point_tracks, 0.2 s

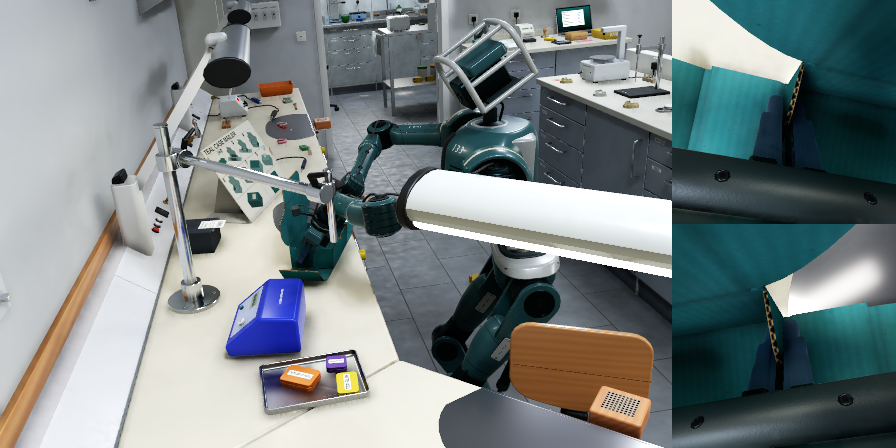R -66 39 2025, -55 71 43, 19 -39 90, 2. L -101 98 1854, -47 76 45, 24 -38 89, 5. Base. Camera 1715, -8 -92 -39
0: (335.2, 208.0, 1.974)
1: (313.5, 236.8, 2.015)
2: (315.0, 233.9, 2.035)
10: (319.2, 225.5, 1.799)
11: (301.5, 254.8, 1.865)
12: (299.0, 258.6, 1.842)
base: (0.000, 0.000, 0.000)

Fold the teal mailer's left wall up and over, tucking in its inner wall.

0: (335.6, 209.8, 1.976)
1: (314.0, 238.4, 2.018)
2: (315.3, 235.7, 2.036)
10: (319.0, 231.0, 1.803)
11: (301.4, 260.1, 1.869)
12: (298.8, 264.1, 1.845)
